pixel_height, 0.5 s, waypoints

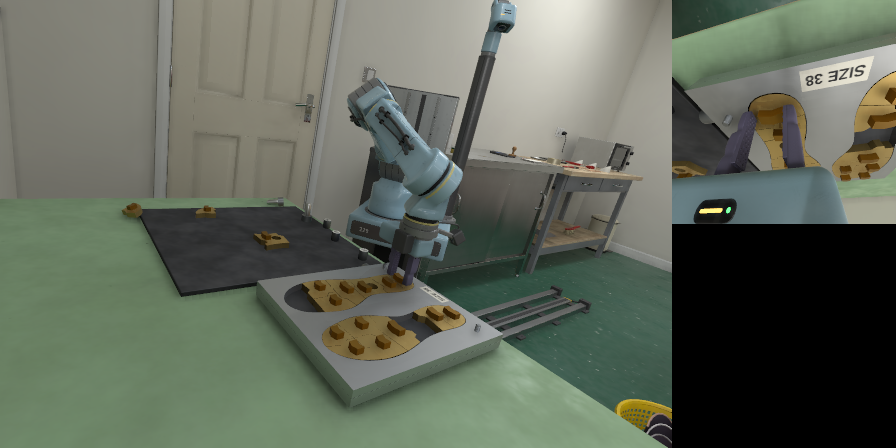R 185 294 655, 0 100 0, 56 0 -83, 33. Camera 336, 5 31 95, 99 -17 0

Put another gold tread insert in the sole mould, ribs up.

R382248075503519493491
